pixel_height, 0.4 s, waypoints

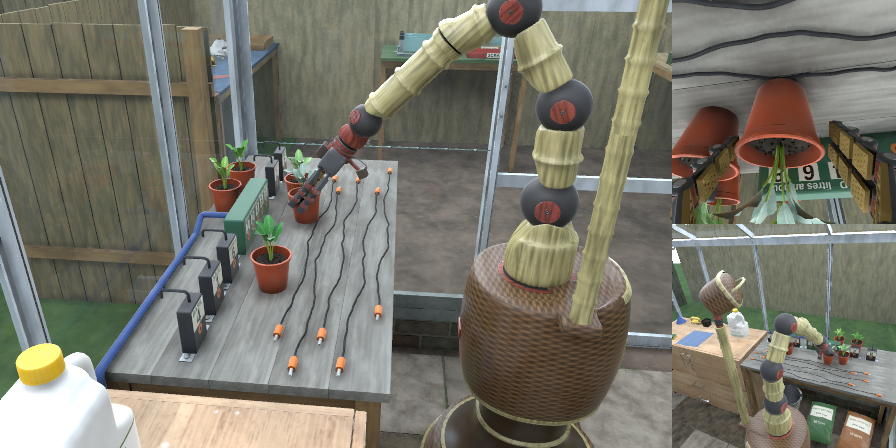R -89 622 1388, -58 80 13, -22 1 -98, 103. Base. Camera 691, 0 45 89, 100 0 0

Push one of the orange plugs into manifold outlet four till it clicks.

R323173134497504498460 B500500500
